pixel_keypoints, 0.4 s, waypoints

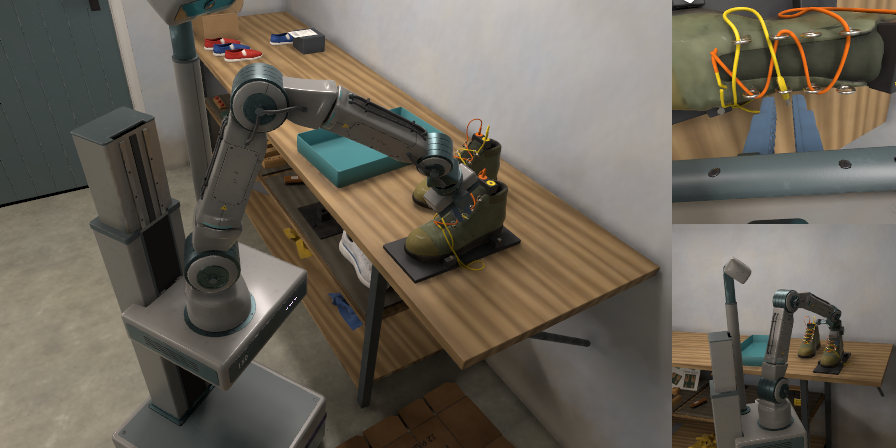R 290 -26 1142, 44 49 76, 76 -65 -2, 14. Base. Camera 820, 4 -78 -62

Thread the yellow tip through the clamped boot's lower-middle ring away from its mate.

R612440502619492500632475500 B500500500
